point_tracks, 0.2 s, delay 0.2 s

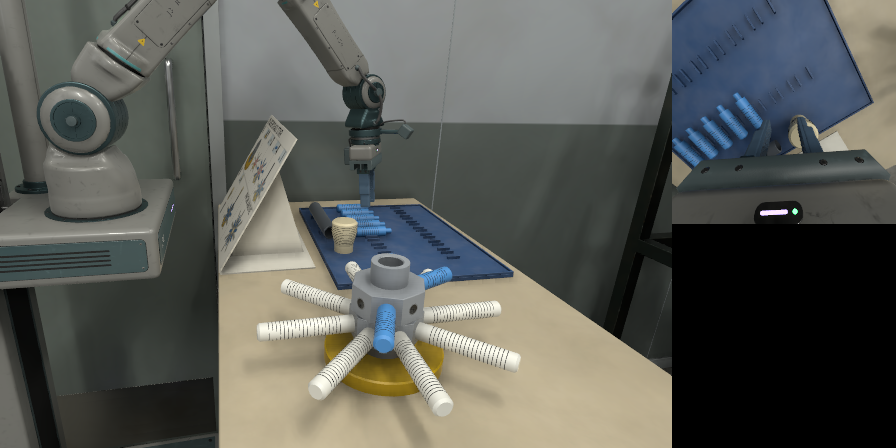R 69 -55 982, 5 96 29, -27 29 -92, 37. Base. Camera 391, 4 -94 -33
0: (364.7, 142.7, 0.947)
1: (369.3, 194.8, 1.008)
2: (363.8, 201.1, 0.956)
base: (0.000, 0.000, 0.000)

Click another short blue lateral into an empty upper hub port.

0: (357.2, 153.2, 1.010)
1: (358.5, 200.7, 1.076)
2: (362.4, 207.6, 1.022)
